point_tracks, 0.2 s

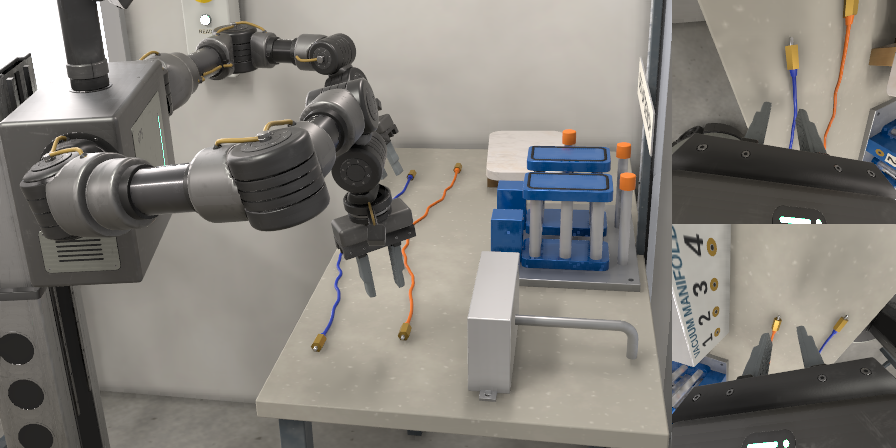R 73 89 1435, 19 85 48, -93 31 -19, 36. L 119 -117 2103, 46 85 27, 71 -17 -68, 36. Base. Camera 771, -6 -92 -40
0: (369.5, 213.3, 1.377)
1: (400.3, 275.7, 1.440)
2: (366.2, 287.8, 1.430)
10: (364.2, 122.5, 2.071)
11: (398.2, 167.4, 2.084)
12: (379.3, 172.6, 2.122)
base: (0.000, 0.000, 0.000)

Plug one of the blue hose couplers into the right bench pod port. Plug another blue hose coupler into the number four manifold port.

0: (351.5, 206.9, 1.431)
1: (375.0, 280.3, 1.465)
2: (339.0, 283.6, 1.463)
10: (380.2, 116.5, 2.056)
11: (407.8, 162.1, 2.101)
12: (385.5, 163.5, 2.130)
